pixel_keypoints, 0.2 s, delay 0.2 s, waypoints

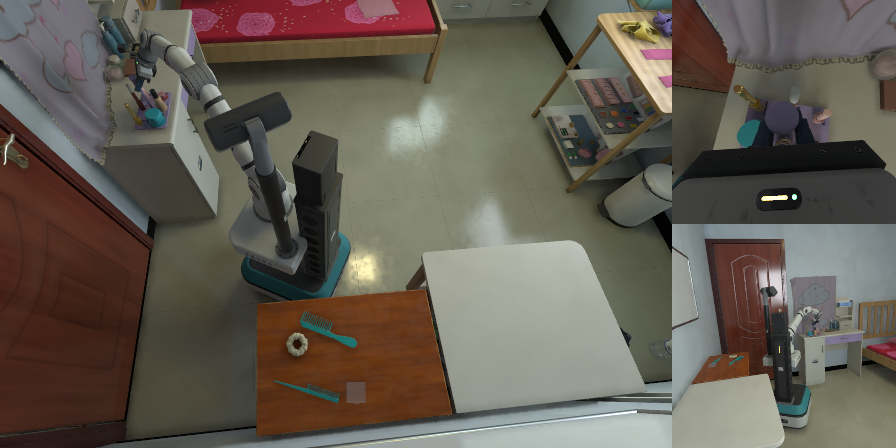R -833 -579 1450, -60 51 61, -32 -86 40, 26. Base. Camera 1194, 2 -44 -90

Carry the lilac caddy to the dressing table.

R311261505303300507303291503 B500500500
